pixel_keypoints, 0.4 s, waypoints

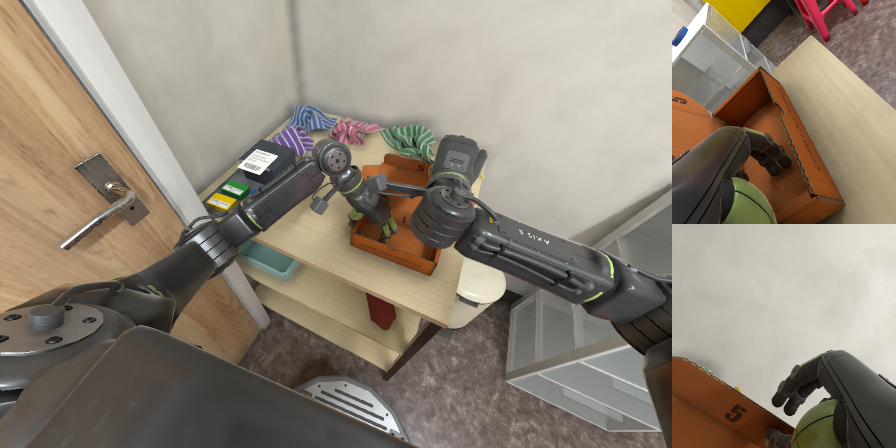R 215 -115 518, 29 -2 96, 32 -94 -12, 21, tips 15 30 124, 23 65 125, 5 65 125, -10 41 59, -22 41 53. L 81 20 645, 0 54 84, -92 -33 22, 60, tips 15 -9 124, 24 -84 125, 6 -84 125, -10 -40 66, -21 -39 60. Base. Camera 1336, 0 -63 -78

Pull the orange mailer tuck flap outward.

R621355442603422448612385464t500493500i500506501m501505500r500500506l501498505 L536471511516506508543521512i501506500m500500500r500500500l500500500 B500500500
